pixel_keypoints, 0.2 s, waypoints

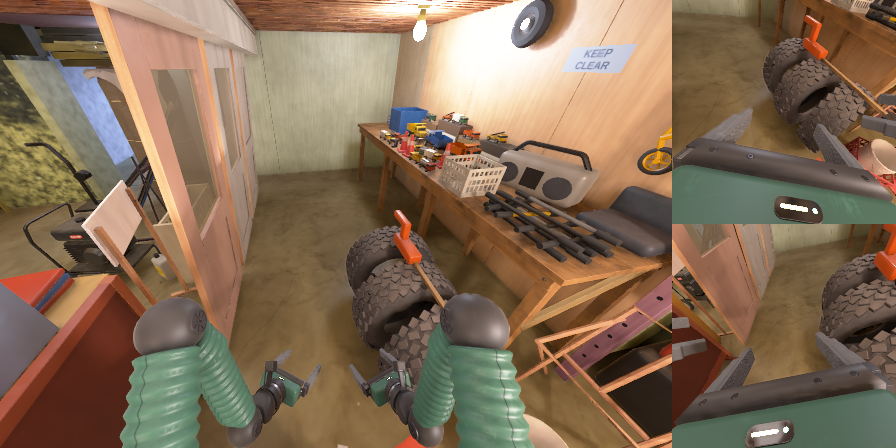R 107 453 739, -35 4 94, 91 -24 35, 105. L -111 454 738, 34 4 94, 91 23 -34, 105. Base. Head 0 35. Camera 1860, 0 -82 -58

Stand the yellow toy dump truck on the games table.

R552737498515717498547691498 L445739497483718496448691500 B559498528
